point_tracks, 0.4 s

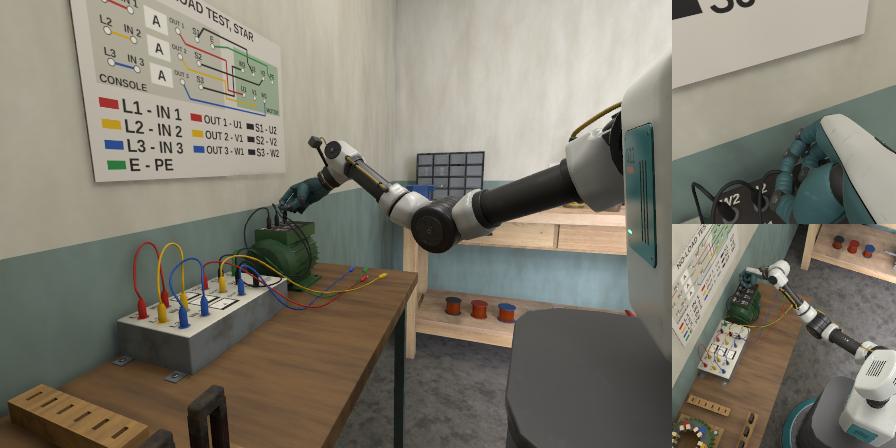R -144 -30 896, -58 77 -26, -54 -13 83, 0, tips 19 41 104, 20 52 106, 6 43 67, -10 40 60, -21 40 54. Base. Camera 306, -2 -99 -17
0: (308.4, 179.0, 0.927)
1: (282.8, 212.3, 0.888)
2: (279.8, 211.5, 0.904)
3: (0.019, 0.041, 0.104)
4: (0.020, 0.052, 0.106)
5: (0.006, 0.043, 0.067)
6: (-0.010, 0.040, 0.060)
7: (-0.021, 0.040, 0.054)
base: (0.000, 0.000, 0.000)

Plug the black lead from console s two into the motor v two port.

0: (308.7, 187.8, 0.931)
1: (283.5, 221.4, 0.891)
2: (280.5, 220.6, 0.908)
3: (0.021, 0.060, 0.091)
4: (0.023, 0.035, 0.094)
5: (0.006, 0.045, 0.063)
6: (-0.010, 0.042, 0.057)
7: (-0.021, 0.041, 0.052)
